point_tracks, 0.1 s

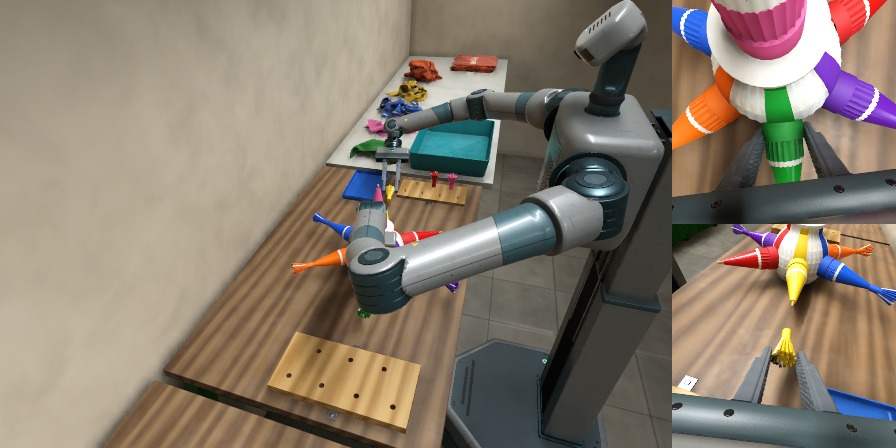R 211 -136 1613, -9 97 -23, -98 -5 18, 37. L 115 138 1265, 9 63 77, 99 5 -16, 56. Base. Camera 930, -5 -81 -59
0: (391.0, 159.2, 1.641)
1: (396.5, 188.2, 1.608)
2: (381.9, 187.7, 1.618)
10: (371.8, 245.3, 1.172)
11: (385.1, 269.2, 1.259)
12: (360.3, 267.5, 1.271)
base: (0.000, 0.000, 0.000)

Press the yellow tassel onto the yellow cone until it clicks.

0: (386.9, 168.7, 1.637)
1: (391.5, 195.5, 1.582)
2: (377.2, 194.8, 1.592)
10: (372.4, 245.4, 1.171)
11: (384.5, 269.1, 1.259)
12: (361.7, 267.9, 1.269)
